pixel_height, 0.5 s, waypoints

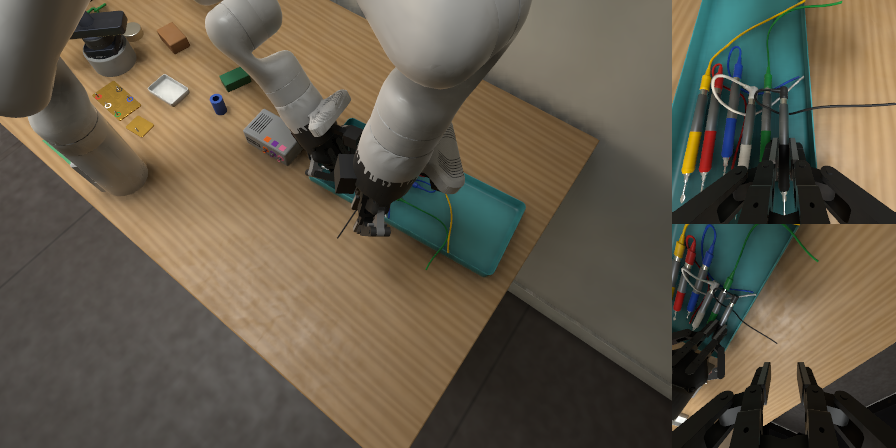R 28 484 230, -17 98 -1, 6 0 -100, 30. L 8 617 373, 46 83 -30, -55 0 -84, 11. Camera 654, -2 92 40, 100 2 0

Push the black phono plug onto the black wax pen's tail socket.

R361211170 L345174034500500500489
